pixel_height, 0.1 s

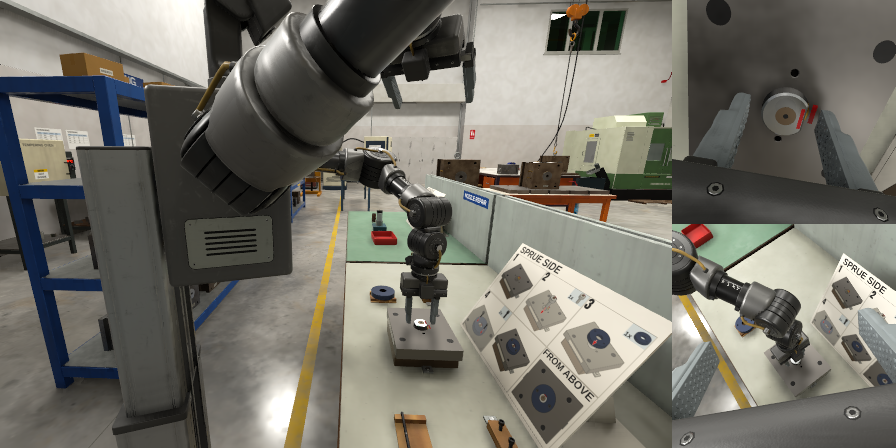R 163 -92 557, 42 58 70, 86 -1 -50, 110. L 225 428 726, -1 100 -1, 100 1 -6, 52. Base. Camera 515, 0 23 97, 100 0 0

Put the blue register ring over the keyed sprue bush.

R430096607500500500500 L415304109504511494533 B500500500
